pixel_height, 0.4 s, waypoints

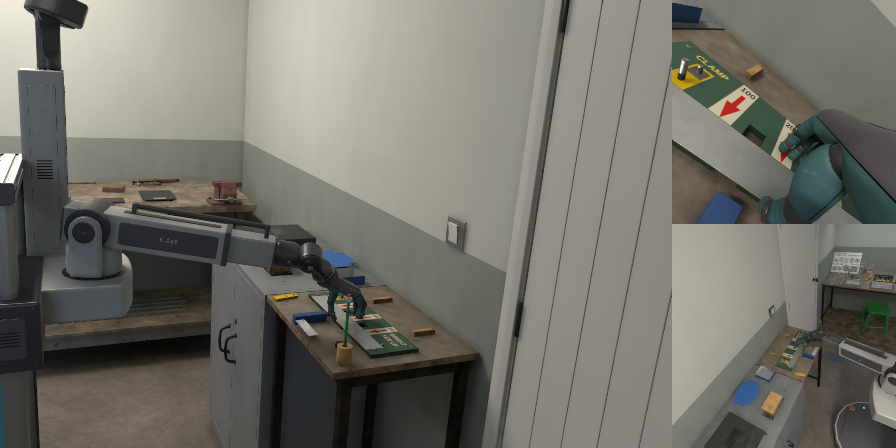R 79 710 1746, 9 99 6, 91 -10 39, 55, tips 15 11 122, 21 81 123, 4 82 123, -13 83 120, -28 83 106. Base. Camera 739, 2 24 97, 100 -7 0

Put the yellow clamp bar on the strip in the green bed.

R339302055500517501492t500502499i500493500m500494500r500494500l500496500 B500500500
